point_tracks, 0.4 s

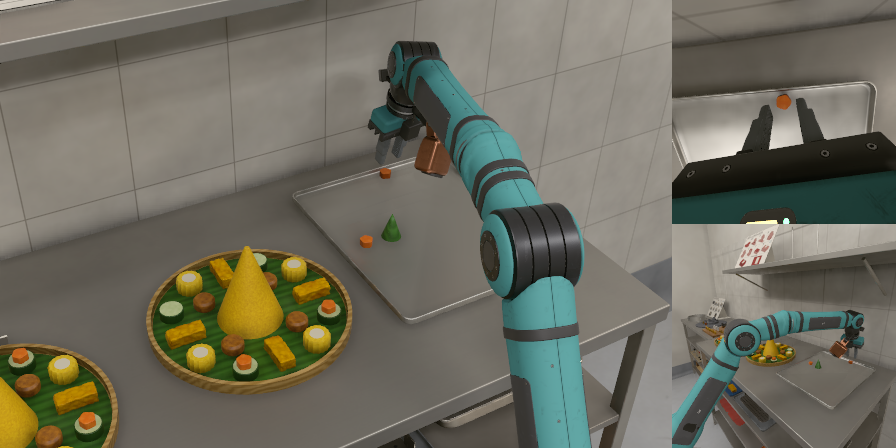R 105 -139 1846, -17 66 73, 80 -34 49, 32. Base. Camera 1023, 2 -81 -58
0: (401.3, 107.1, 1.758)
1: (377.7, 156.7, 1.833)
2: (398.0, 148.8, 1.858)
base: (0.000, 0.000, 0.000)

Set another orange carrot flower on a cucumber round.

0: (400.7, 122.3, 1.777)
1: (377.9, 170.6, 1.853)
2: (396.9, 163.0, 1.876)
